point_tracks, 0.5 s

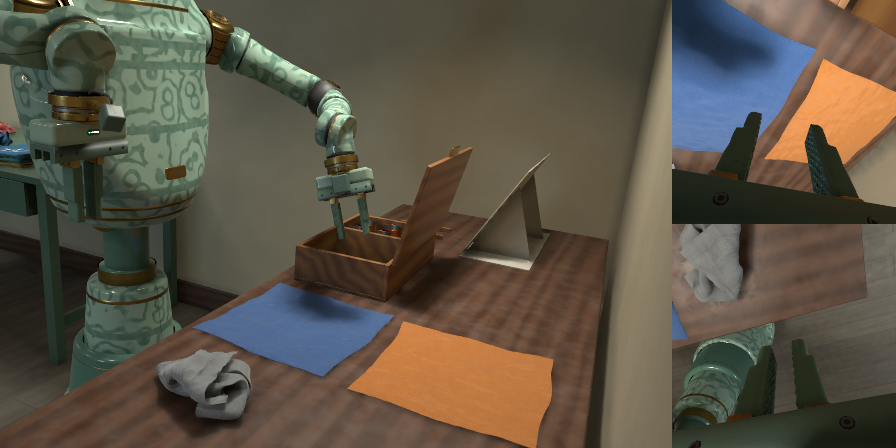R -332 -18 764, -7 96 29, -48 22 -85, 16. L 36 15 1169, 17 98 -4, 95 -18 -27, 40. Base. Camera 516, 7 -96 -28
0: (79.0, 118.1, 0.730)
1: (95.4, 206.9, 0.779)
2: (72.4, 212.2, 0.749)
10: (342.4, 172.4, 1.174)
11: (366.9, 227.9, 1.161)
12: (338.6, 233.1, 1.177)
base: (0.000, 0.000, 0.000)

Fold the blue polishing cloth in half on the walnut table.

0: (79.0, 117.9, 0.730)
1: (95.5, 206.7, 0.779)
2: (72.5, 212.0, 0.749)
10: (337.8, 170.7, 1.173)
11: (349.5, 230.1, 1.185)
12: (323.3, 226.8, 1.210)
